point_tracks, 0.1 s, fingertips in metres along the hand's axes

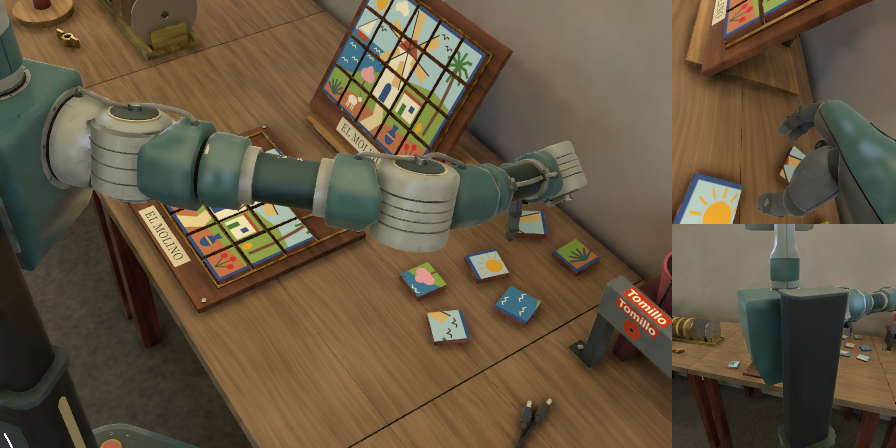R 287 -16 1377, -3 69 72, -10 -72 69, 71, tips 15 4 125, 24 90 126, 6 90 125, -10 40 66, -22 39 60. Base. Camera 1848, 1 -71 -71
0: (516.8, 161.2, 1.290)
1: (509.7, 233.2, 1.345)
2: (496.9, 195.2, 1.408)
3 thumb: (0.015, 0.004, 0.125)
4 index: (0.024, 0.090, 0.126)
5 middle: (0.006, 0.090, 0.125)
6 ring: (-0.010, 0.040, 0.066)
7 little: (-0.022, 0.039, 0.060)
base: (0.000, 0.000, 0.000)

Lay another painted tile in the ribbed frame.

0: (541.6, 154.8, 1.317)
1: (531.0, 225.7, 1.372)
2: (523.9, 188.4, 1.436)
4 index: (0.024, 0.090, 0.125)
7 little: (-0.021, 0.040, 0.059)
